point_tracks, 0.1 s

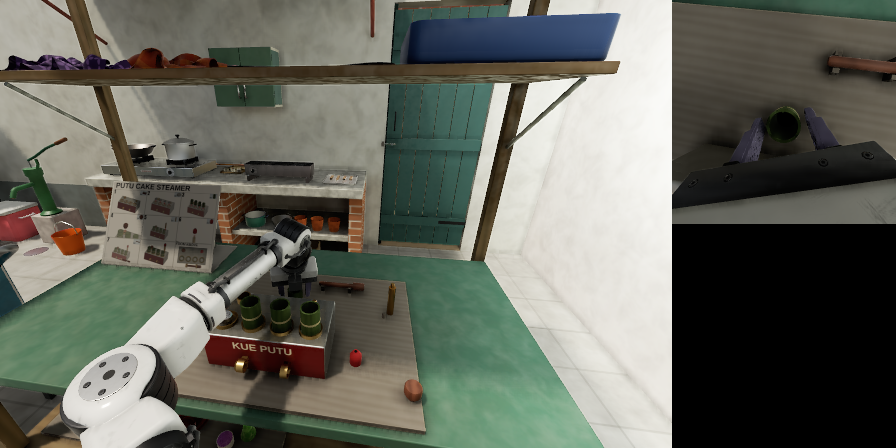R -111 187 757, -7 72 69, 98 -8 19, 56. Base. Head 20 24. Camera 539, 0 -91 -41
0: (292.7, 264.5, 0.674)
1: (279.9, 293.7, 0.750)
2: (308.0, 290.0, 0.764)
base: (0.000, 0.000, 0.000)
head: (0.351, 0.421)

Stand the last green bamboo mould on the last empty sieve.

0: (292.8, 264.5, 0.674)
1: (284.0, 293.2, 0.752)
2: (304.3, 290.6, 0.762)
